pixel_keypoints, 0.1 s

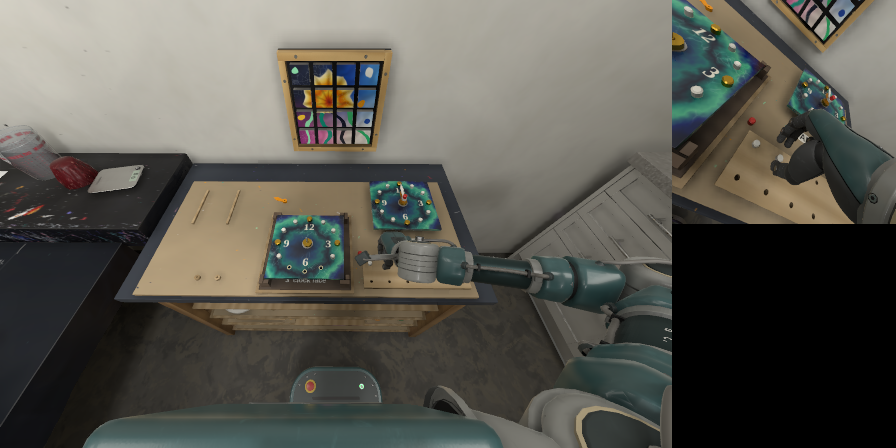R 140 100 645, 0 59 81, 0 -81 59, 28, tips 15 25 125, 23 68 125, 6 68 125, -10 40 66, -21 39 60. Base. Head 0 54. Camera 1441, 0 -59 -81

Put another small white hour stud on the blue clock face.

R561518506553565501550538508t500499500i500500500m500500500r500500500l500500500 B500500500 E500500
